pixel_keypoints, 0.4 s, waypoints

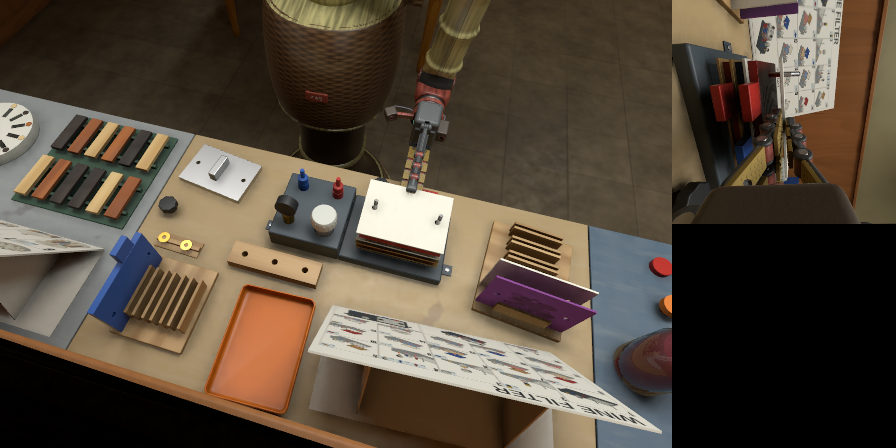R 153 -76 817, -26 89 -36, -2 -38 -92, 3. Base. Camera 785, 2 -50 -87

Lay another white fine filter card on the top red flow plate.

R585369497574446498575440504
